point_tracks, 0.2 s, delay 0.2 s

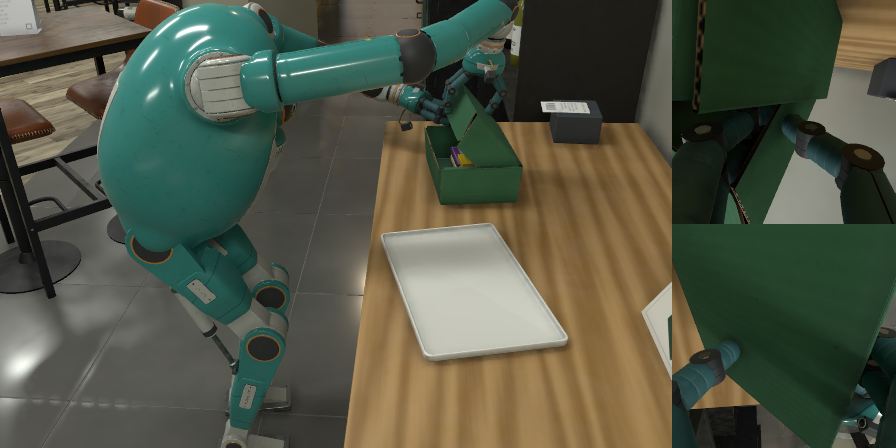R 305 -264 1530, -12 75 65, -99 -7 -11, 76, tips 0 -43 145, 12 51 147, -12 49 147. L 293 -254 1613, 86 41 -30, 45 -36 82, 0, tips 0 6 146, 12 -8 147, -12 -8 147. Base. Camera 1487, -3 -86 -50
0: (484.2, 58.1, 1.452)
1: (490.7, 108.0, 1.535)
2: (449.4, 104.5, 1.525)
3: (0.000, -0.043, 0.145)
4: (0.012, 0.051, 0.147)
5: (-0.012, 0.049, 0.147)
10: (412.8, 98.3, 1.649)
11: (459.1, 115.2, 1.621)
12: (456.6, 117.2, 1.604)
13: (0.000, 0.006, 0.146)
14: (0.012, -0.008, 0.147)
15: (-0.012, -0.008, 0.147)
base: (0.000, 0.000, 0.000)

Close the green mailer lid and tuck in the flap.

0: (484.6, 58.3, 1.453)
1: (484.4, 108.1, 1.536)
2: (453.1, 104.4, 1.526)
3: (0.000, -0.038, 0.145)
4: (0.012, 0.047, 0.147)
5: (-0.012, 0.045, 0.147)
10: (412.3, 98.8, 1.650)
11: (458.5, 115.8, 1.622)
12: (455.9, 117.8, 1.605)
13: (0.000, -0.010, 0.138)
14: (0.012, 0.013, 0.135)
15: (-0.012, 0.011, 0.136)
